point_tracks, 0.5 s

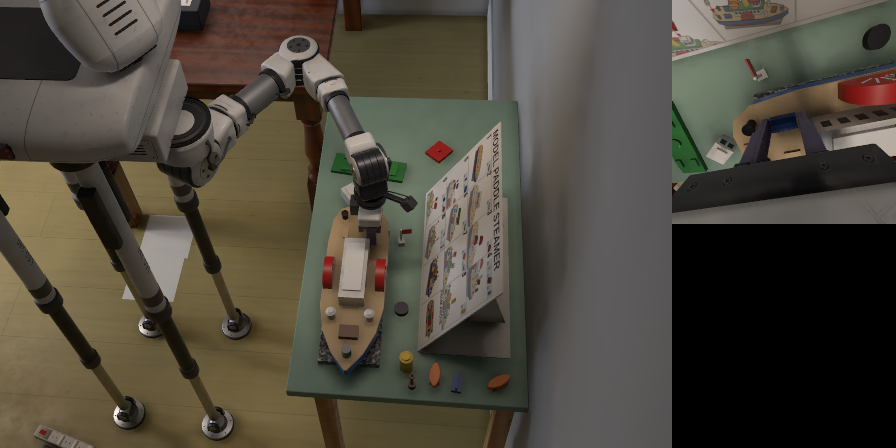R 82 16 1769, 7 58 81, -11 81 -57, 38. Base. Camera 1528, -7 -58 -81
0: (370.1, 197.5, 1.672)
1: (372.8, 219.7, 1.786)
2: (370.8, 240.8, 1.753)
base: (0.000, 0.000, 0.000)

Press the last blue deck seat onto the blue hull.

0: (369.4, 188.7, 1.646)
1: (372.2, 211.7, 1.760)
2: (370.1, 233.0, 1.727)
